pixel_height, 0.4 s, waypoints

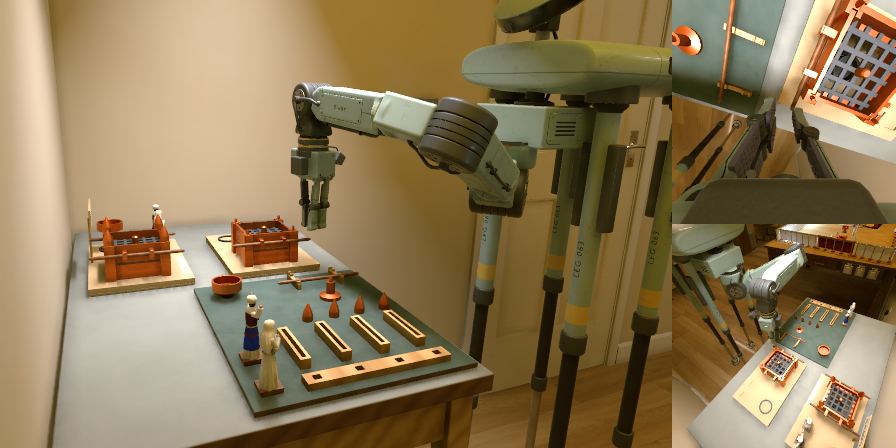R -43 268 1073, 0 100 0, -70 0 72, 21. Base. Camera 383, 1 25 97, 100 -3 0

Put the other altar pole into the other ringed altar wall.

R321226104500421500500
